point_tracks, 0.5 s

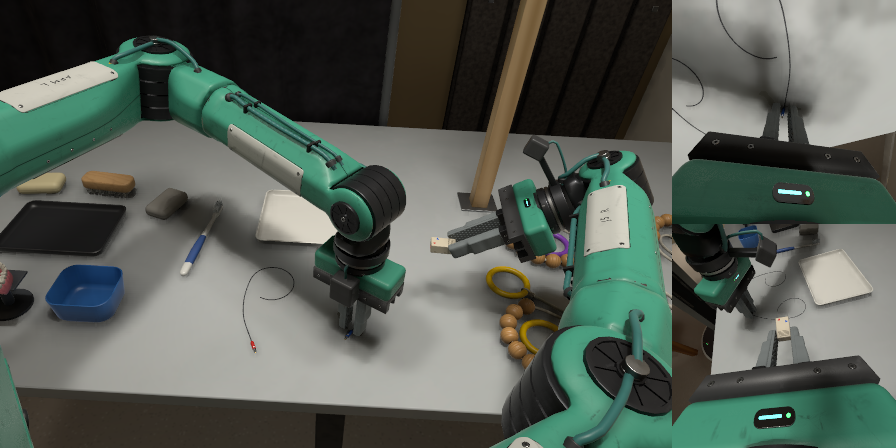R 174 26 713, -84 35 42, 13 -62 78, 19. L 24 138 707, -5 78 62, 83 38 -40, 13. Camera 572, 4 -78 -63
0: (542.6, 211.6, 0.663)
1: (458.1, 250.7, 0.698)
2: (456.4, 232.7, 0.728)
10: (359.2, 258.1, 0.632)
11: (361.9, 326.0, 0.701)
12: (342.3, 315.4, 0.714)

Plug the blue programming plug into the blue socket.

0: (542.7, 211.5, 0.663)
1: (457.7, 246.0, 0.705)
2: (456.8, 236.9, 0.721)
10: (358.1, 263.8, 0.638)
11: (357.4, 328.1, 0.709)
12: (345.5, 321.6, 0.717)
